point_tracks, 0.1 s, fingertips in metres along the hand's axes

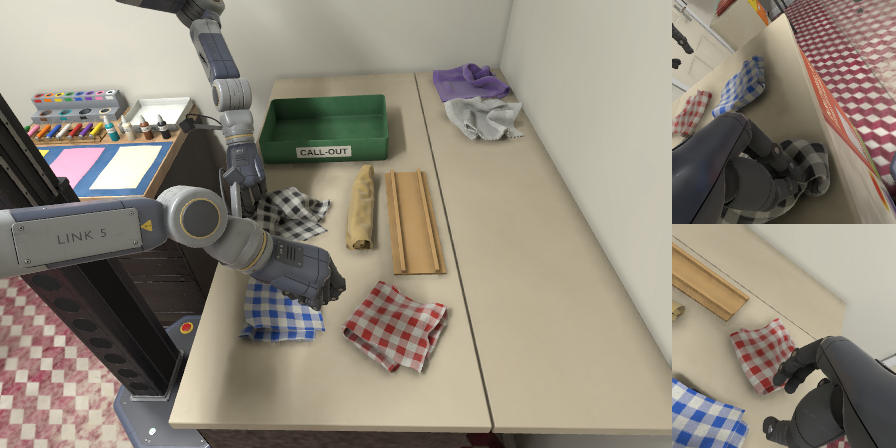R -41 104 636, 6 64 77, 100 -6 -3, 32, tips 15 23 125, 24 70 126, 6 70 125, -10 41 66, -22 40 59. L -198 -41 927, 7 71 70, -16 -68 71, 0, tips 13 -39 125, 23 -46 124, 6 -48 126, -10 -43 56, -22 -42 51. Base. Camera 641, -7 -72 -70
0: (298.5, 243.8, 0.544)
1: (291.5, 291.8, 0.637)
2: (325.5, 290.0, 0.636)
3 thumb: (0.015, 0.023, 0.125)
4 index: (0.024, 0.070, 0.126)
5 middle: (0.006, 0.070, 0.125)
6 ring: (-0.010, 0.041, 0.066)
7 little: (-0.022, 0.040, 0.059)
10: (233.2, 160.8, 0.843)
11: (246.2, 201.8, 0.934)
12: (246.3, 207.7, 0.919)
13 thumb: (0.013, -0.039, 0.125)
14 index: (0.023, -0.046, 0.124)
15 middle: (0.006, -0.048, 0.126)
16 ring: (-0.010, -0.043, 0.056)
17 little: (-0.022, -0.042, 0.051)
base: (0.000, 0.000, 0.000)

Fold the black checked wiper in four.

0: (298.5, 243.8, 0.544)
1: (291.5, 291.8, 0.637)
2: (325.4, 290.0, 0.636)
3 thumb: (0.015, 0.022, 0.124)
5 middle: (0.006, 0.071, 0.126)
7 little: (-0.021, 0.040, 0.059)
10: (233.2, 160.7, 0.843)
11: (246.1, 199.1, 0.941)
12: (246.3, 210.5, 0.913)
13 thumb: (0.015, -0.022, 0.124)
14 index: (0.025, -0.070, 0.126)
15 middle: (0.007, -0.068, 0.126)
16 ring: (-0.009, -0.039, 0.063)
17 little: (-0.021, -0.039, 0.057)
